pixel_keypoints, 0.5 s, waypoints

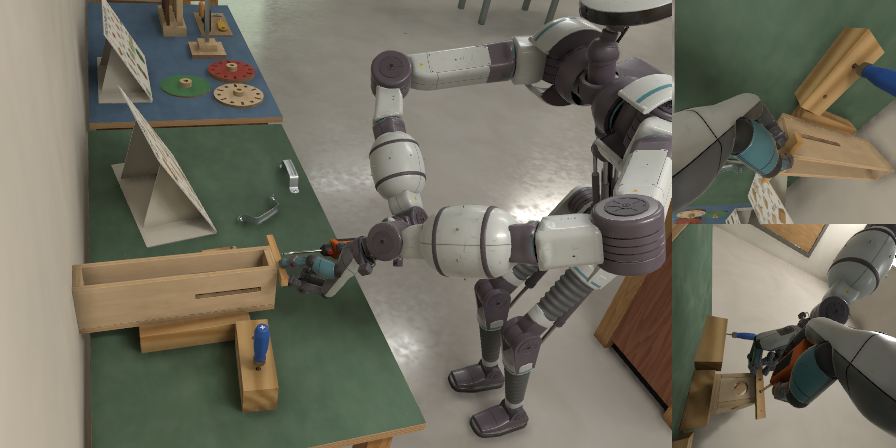R 13 62 1461, -96 10 -26, 27 14 -95, 36, tips 22 30 153, 31 85 155, 6 87 154. L -108 102 1376, -98 -16 15, 3 -77 -63, 5, tips 22 -40 153, 24 -76 155, 9 -56 79. Base. Camera 1888, 13 -79 -60

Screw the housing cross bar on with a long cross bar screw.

R552528500502534495507539505t502537487i499473491m500488496 L503581500450563501451571498t504479493i503521493m500500500 B500500500
